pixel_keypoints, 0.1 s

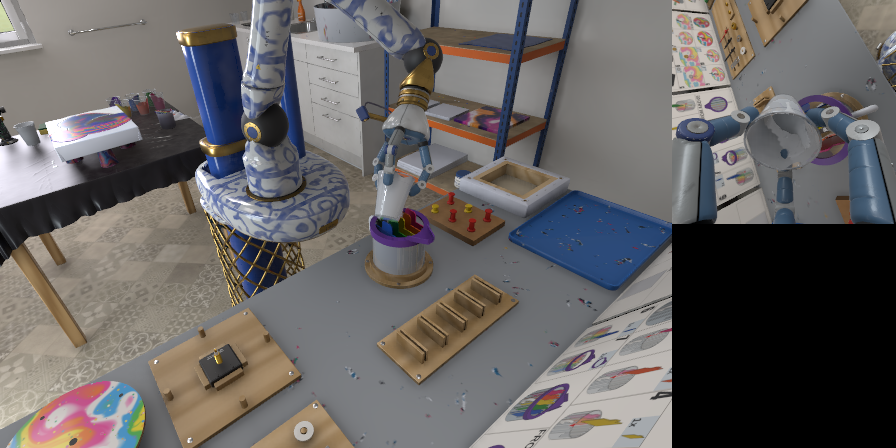R 110 -76 744, -23 97 -6, 38 15 91, 58, tips 0 -38 146, 30 18 146, -32 20 147. Camera 570, -7 -82 -56

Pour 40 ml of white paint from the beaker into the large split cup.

R570349500552433510560445491t499507499i478494492m525491491
